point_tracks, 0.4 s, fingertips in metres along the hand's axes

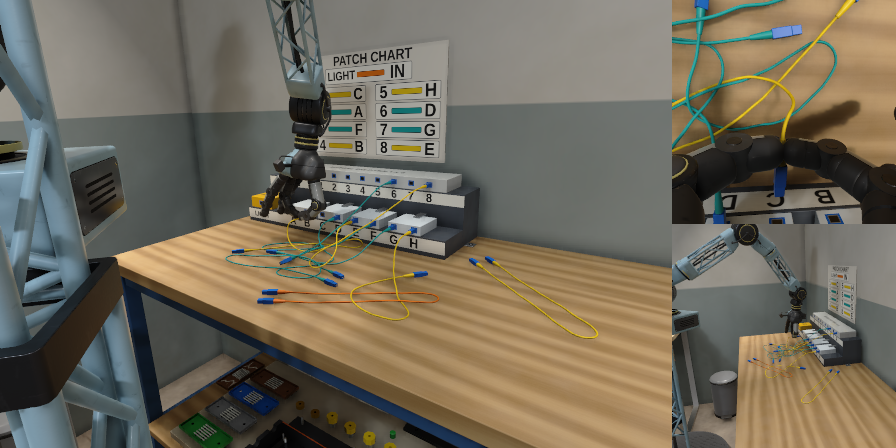R -94 -15 1065, -12 96 25, -77 -25 59, 0, tips 0 -12 158, 30 97 175, 0 8 160, -30 98 175. Base. Camera 347, -4 -96 -28
0: (302.7, 170.4, 1.035)
1: (300.9, 217.9, 1.059)
2: (295.3, 216.0, 1.071)
3 thumb: (0.000, -0.012, 0.158)
4 index: (0.030, 0.097, 0.175)
5 middle: (0.000, 0.008, 0.160)
6 ring: (-0.030, 0.098, 0.175)
base: (0.000, 0.000, 0.000)

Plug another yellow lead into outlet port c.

0: (308.3, 172.1, 1.052)
1: (306.7, 218.8, 1.077)
2: (301.0, 217.0, 1.088)
3 thumb: (0.000, 0.004, 0.147)
4 index: (0.030, 0.095, 0.176)
5 middle: (0.000, -0.019, 0.140)
6 ring: (-0.030, 0.095, 0.176)
